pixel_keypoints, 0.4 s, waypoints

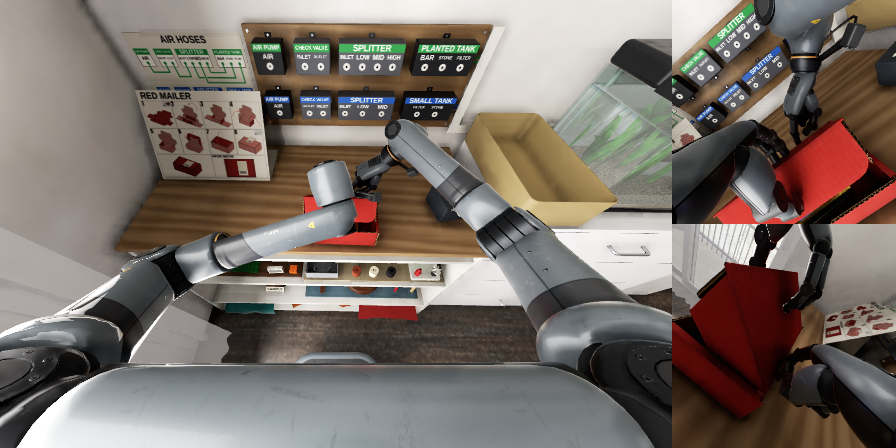R 100 -105 753, 0 58 82, -100 2 -1, 0, tips 35 77 95, 30 110 121, 6 40 65, -13 38 59. L 12 -60 625, 0 53 85, -4 85 -53, 54, tips 17 -11 124, 27 -81 125, 6 -82 124, -15 -79 121. Base. Head 0 55. Camera 1423, 0 -57 -82

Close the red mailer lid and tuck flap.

R533410501532452501526452501t501500500i500500500m500500500r500500500 L504434532503487544504459525t501497500i500499500m500499500r500501500 B500500500
